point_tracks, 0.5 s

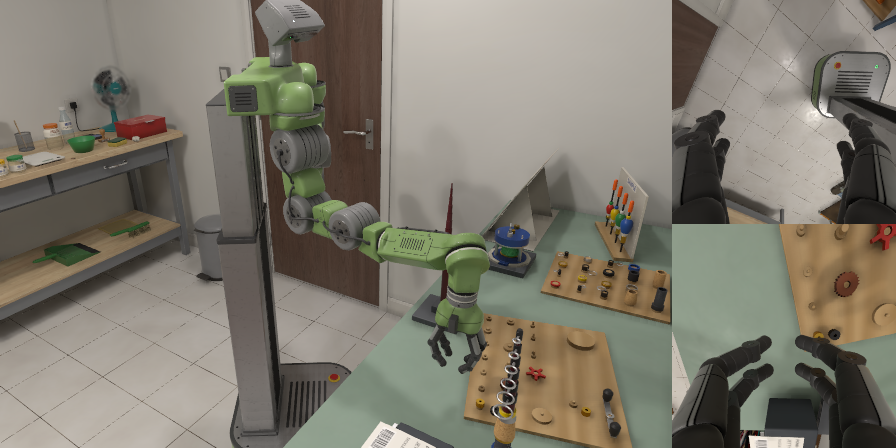R 256 289 1064, 2 91 42, 86 20 -47, 26, tips 19 -21 147, 18 21 147, -18 21 147, -18 -21 147. L -137 -139 2005, 3 91 41, 2 41 -91, 126, tips 18 74 147, 18 -74 147, -18 -74 147, -18 74 147. Base. Camera 820, -3 -91 -41
0: (459.3, 311.4, 1.013)
1: (444.3, 354.4, 1.074)
2: (465.0, 361.4, 1.053)
3: (0.019, -0.021, 0.147)
4: (0.018, 0.021, 0.147)
5: (-0.018, 0.021, 0.147)
6: (-0.018, -0.021, 0.147)
10: (299.4, 160.0, 1.956)
11: (300.1, 195.1, 1.939)
12: (301.8, 182.5, 2.072)
13: (0.018, 0.074, 0.147)
14: (0.018, -0.074, 0.147)
15: (-0.018, -0.074, 0.147)
16: (-0.018, 0.074, 0.147)
base: (0.000, 0.000, 0.000)

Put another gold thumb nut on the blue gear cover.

0: (478.6, 343.2, 0.992)
1: (467.7, 382.0, 1.062)
2: (479.1, 397.0, 1.021)
6: (-0.018, -0.021, 0.146)
10: (299.4, 160.0, 1.955)
11: (300.2, 195.1, 1.938)
12: (301.9, 182.5, 2.071)
